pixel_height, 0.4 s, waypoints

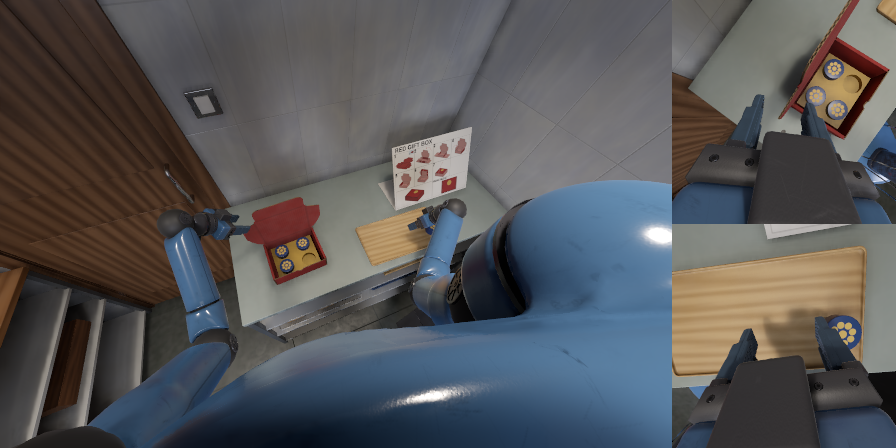R 358 811 521, -16 93 34, 91 1 41, 76. L -331 650 416, 31 80 51, 74 13 -66, 50. Base. Camera 897, 0 84 54, 100 0 0

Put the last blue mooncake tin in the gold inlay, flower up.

R437221083500500499500 L239223247 B500500500
